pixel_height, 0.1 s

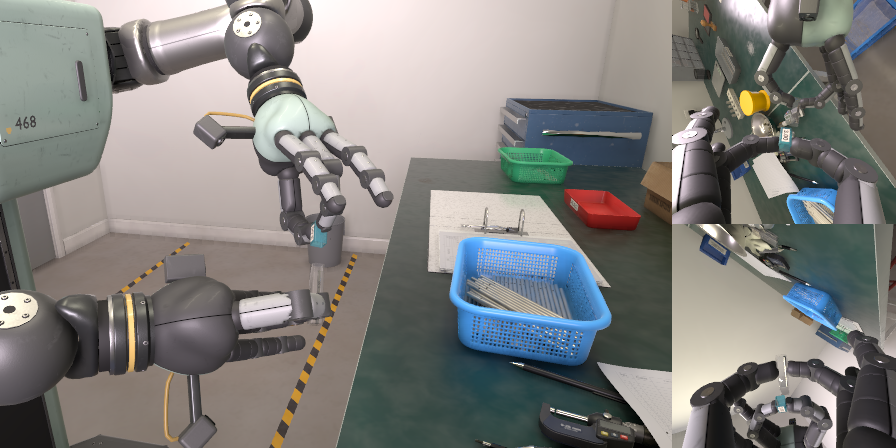R -14 216 391, 89 12 45, -43 56 70, 6, tips 0 -14 129, 23 77 145, 0 9 130, -23 80 145. L -11 154 426, 32 73 -60, -38 68 63, 7, tips 0 14 128, 23 -79 145, 0 -11 130, -23 -77 145. Camera 387, 0 32 95, 100 -1 0

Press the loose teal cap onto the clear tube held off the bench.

R318309171500500500494t500517489i500500500m500474478r500500500 L322235230500500500493t500483489i500500500m500526480r500499500
